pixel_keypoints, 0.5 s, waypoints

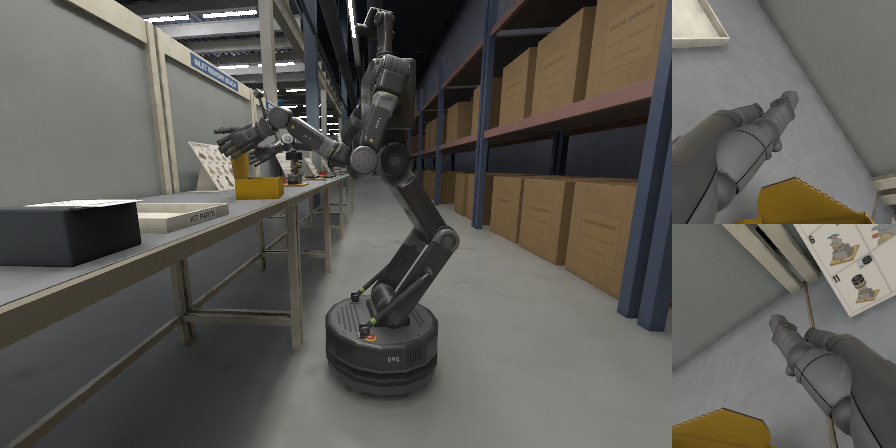R -408 -337 1503, -21 46 -86, -91 24 35, 0, tips 64 96 80, 23 80 105, 5 85 111, -14 78 106, -32 68 91. L -370 -283 1084, -59 14 79, 66 -47 58, 0, tips 64 -96 80, 23 -81 105, 5 -84 111, -13 -79 106, -32 -69 92. Base. Camera 938, -2 -98 -18

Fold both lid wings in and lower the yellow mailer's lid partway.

R423391475407392476405396479t500500500m500501500r500500500l500500500 L394374482382382477378387479t500500499i500500500m500500500r500500500l500500500 B500500500
